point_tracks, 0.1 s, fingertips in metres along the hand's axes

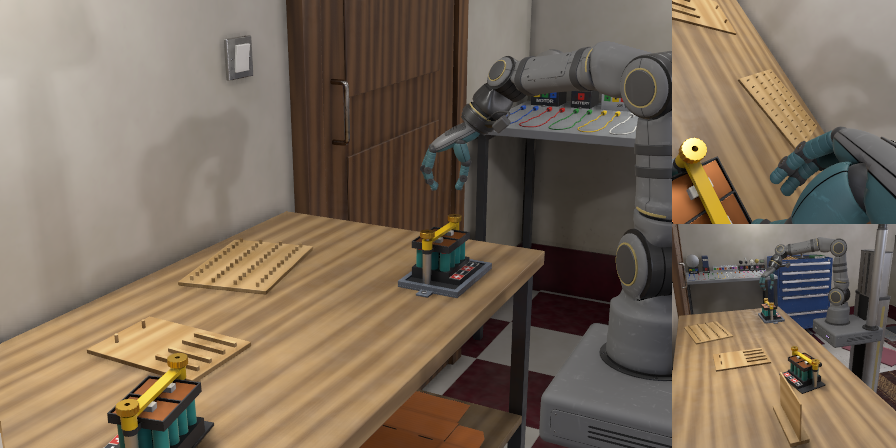R 200 -73 1529, 2 95 31, -97 -5 22, 31, tips 13 18 104, 20 61 105, 5 61 105. Base. Camera 573, -3 -95 -30
0: (446.7, 117.1, 1.492)
1: (459.7, 183.2, 1.523)
2: (431.5, 182.2, 1.535)
3 thumb: (0.013, 0.018, 0.104)
4 index: (0.020, 0.061, 0.105)
5 middle: (0.005, 0.061, 0.105)
base: (0.000, 0.000, 0.000)

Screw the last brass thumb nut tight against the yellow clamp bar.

0: (442.3, 117.3, 1.476)
1: (455.2, 183.1, 1.514)
2: (427.0, 184.2, 1.511)
4 index: (0.020, 0.061, 0.106)
